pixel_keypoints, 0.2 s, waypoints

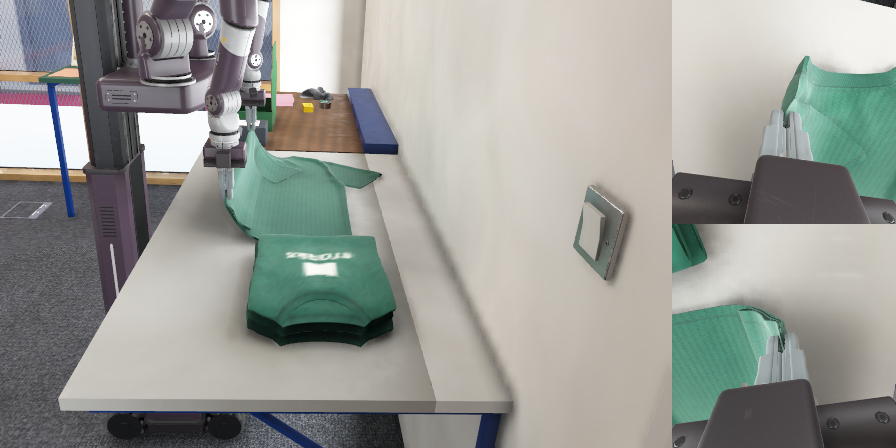R -262 -74 1368, -4 91 42, -100 -2 -6, 4. L -289 -333 1936, -4 91 41, 100 2 6, 4. Base. Camera 632, 5 -91 -41

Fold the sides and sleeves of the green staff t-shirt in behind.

R384388503389459503382459503 L410305502413358502409358502 B501501500
